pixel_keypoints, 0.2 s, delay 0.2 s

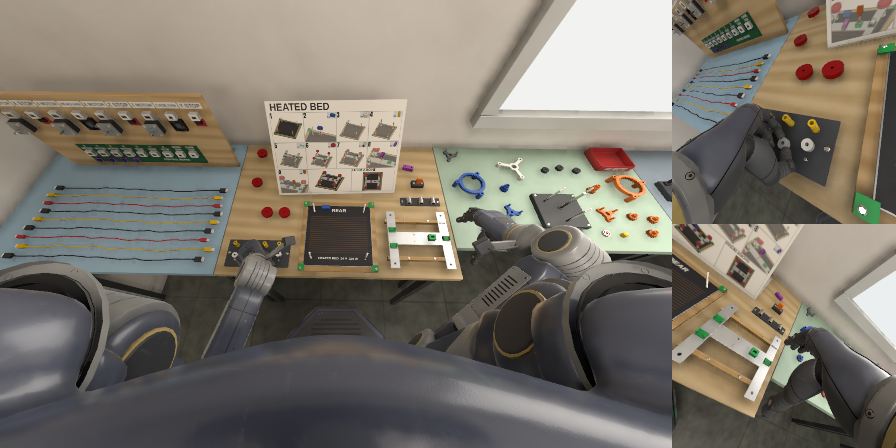R 341 39 579, 0 46 89, 0 -89 46, 96, tips 15 -12 123, 21 106 124, 4 106 125, -13 107 122, -28 104 102. L -219 106 705, 9 38 92, 69 65 -33, 5, tips 18 -32 106, 18 -61 108, 7 -43 66, -10 -40 59, -21 -40 53. Base. Head 0 63. Camera 685, 0 -45 -89

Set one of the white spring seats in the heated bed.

R659488499 L423510448440535456439528453t500498499i501504498m500499498r500499499l500499498 E500500
